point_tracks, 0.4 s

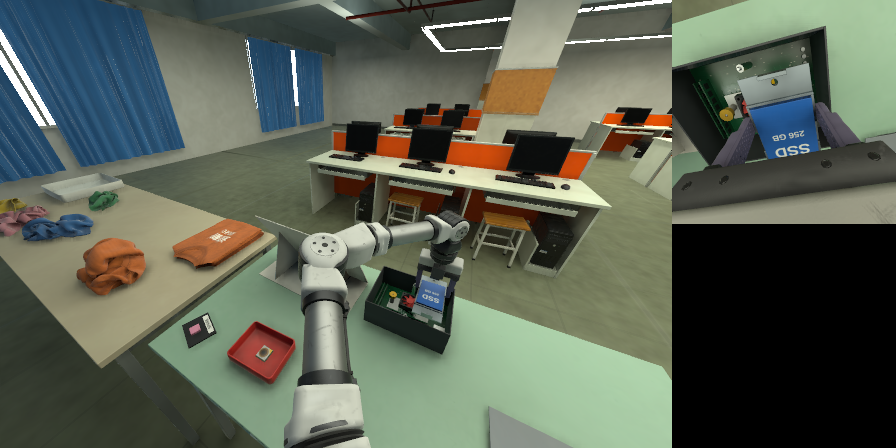R 299 197 693, 1 86 51, 88 24 -41, 77. Base. Camera 671, 0 -86 -51
0: (440.8, 256.4, 0.632)
1: (415.6, 281.4, 0.713)
2: (448.9, 292.5, 0.673)
base: (0.000, 0.000, 0.000)

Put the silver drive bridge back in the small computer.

0: (421.4, 256.4, 0.683)
1: (401.2, 280.2, 0.763)
2: (428.6, 289.5, 0.726)
